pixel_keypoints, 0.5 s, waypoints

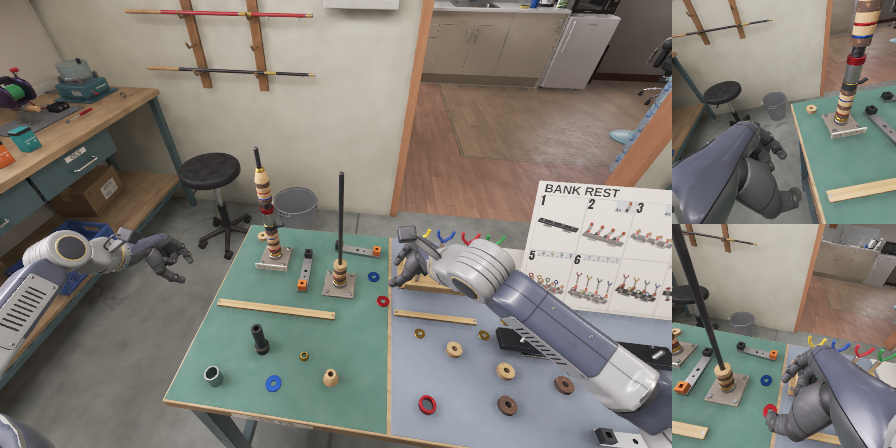R 128 100 646, -45 56 70, 30 -64 71, 27, tips 16 18 125, 15 76 125, 6 44 74, -10 40 66, -22 39 59. L -352 103 710, 47 65 60, 4 67 -74, 26, tips 15 -18 124, 15 -75 125, 7 -43 74, -10 -40 66, -22 -39 59. Base. Head 8 42. Camera 656, 0 -74 -67

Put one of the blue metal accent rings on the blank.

R598525500558583496562555503t500500500i500499500m500500499r500501499l500500500 L305517499345578496353551503t500500500i500500500m500500499r500500500l500500500 B484565500
